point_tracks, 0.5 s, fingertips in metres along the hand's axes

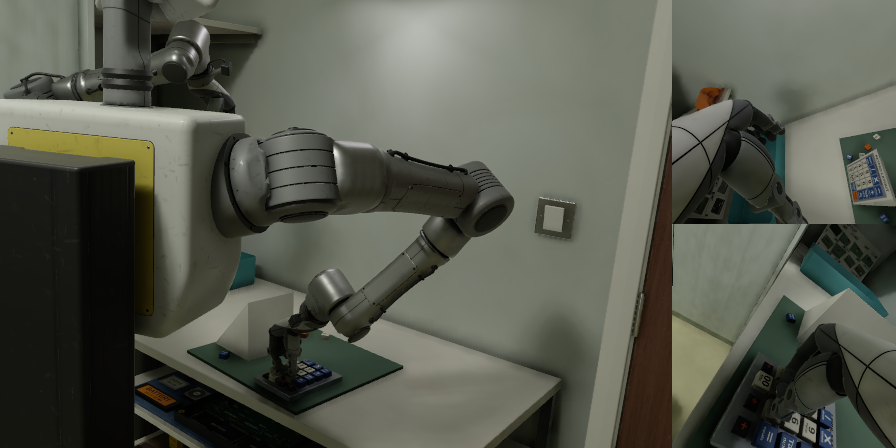R -109 312 1331, -7 98 20, -69 -20 70, 0, tips 19 45 120, 20 57 121, 7 47 74, -11 44 65. L -261 -181 1406, -7 98 20, -32 17 -93, 104, tips 9 10 133, 25 -112 135, 6 -113 135, -11 -113 131. Base. Camera 621, 7 -98 -20
0: (286.4, 316.8, 1.307)
1: (286.3, 372.1, 1.324)
2: (280.3, 368.7, 1.338)
3 thumb: (0.019, 0.045, 0.120)
4 index: (0.020, 0.057, 0.121)
5 middle: (0.007, 0.047, 0.074)
6 ring: (-0.011, 0.044, 0.065)
10: (219.7, 87.3, 1.382)
11: (203.8, 143.6, 1.349)
12: (231.3, 140.7, 1.464)
13 thumb: (0.009, 0.010, 0.133)
14 index: (0.025, -0.112, 0.135)
15 middle: (0.006, -0.113, 0.135)
16 ring: (-0.011, -0.113, 0.131)
base: (0.000, 0.000, 0.000)

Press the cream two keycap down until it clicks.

0: (292.0, 309.1, 1.312)
1: (293.7, 365.4, 1.325)
2: (284.2, 360.2, 1.347)
3 thumb: (0.016, 0.030, 0.122)
4 index: (0.018, 0.071, 0.124)
5 middle: (0.007, 0.045, 0.079)
6 ring: (-0.011, 0.043, 0.072)
10: (220.5, 87.6, 1.384)
11: (204.6, 143.7, 1.351)
12: (232.0, 140.9, 1.466)
